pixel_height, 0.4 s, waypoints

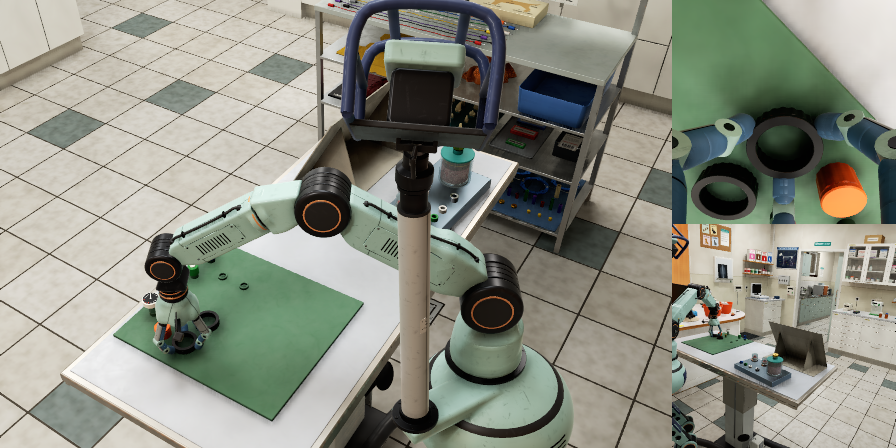R -337 1199 1025, 0 100 1, -95 0 31, 50, tips 0 -32 146, 29 17 146, -29 17 147. Base. Camera 1225, 0 64 76, 100 0 0

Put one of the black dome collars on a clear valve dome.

R192320067500499500485t500512496i485492495m515491494 B500500500
